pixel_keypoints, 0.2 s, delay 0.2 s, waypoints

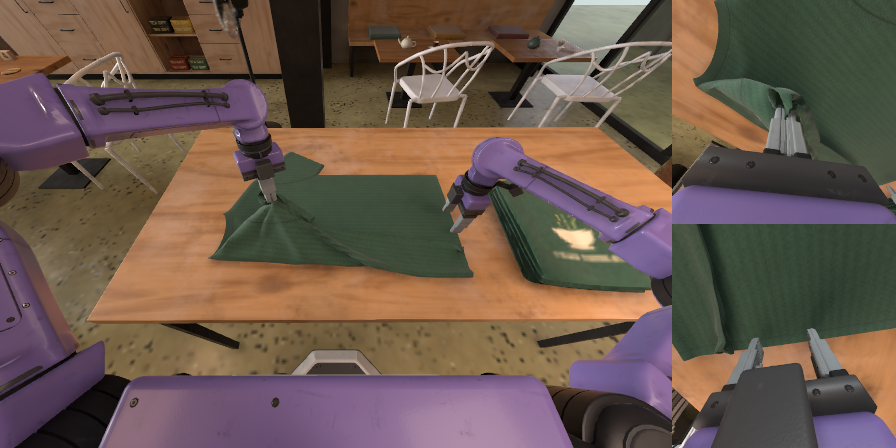R 332 -17 635, 0 58 81, 0 -81 58, 65. L -167 -73 567, 0 68 74, 88 -35 32, 3. Base. Head 0 54. Camera 542, 0 -58 -81

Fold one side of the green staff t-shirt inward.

R636445500 L405398300427465347420469350 B499500500 E498499
